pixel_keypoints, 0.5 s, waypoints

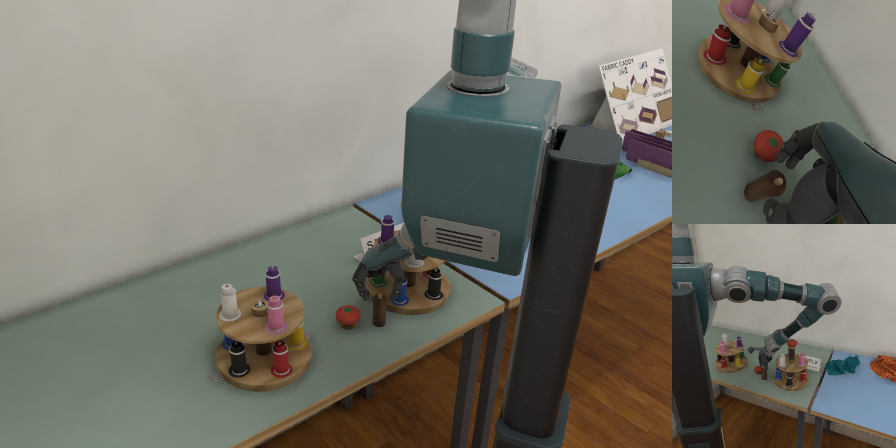R 95 153 1356, 1 87 49, -99 -8 15, 43, tips 15 18 124, 24 76 125, 6 76 125, -10 40 66, -22 39 60. Base. Camera 885, -1 -87 -50

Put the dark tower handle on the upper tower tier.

R544543506556614506528610506i500500500m500500500r500500499l500500500 B500500500
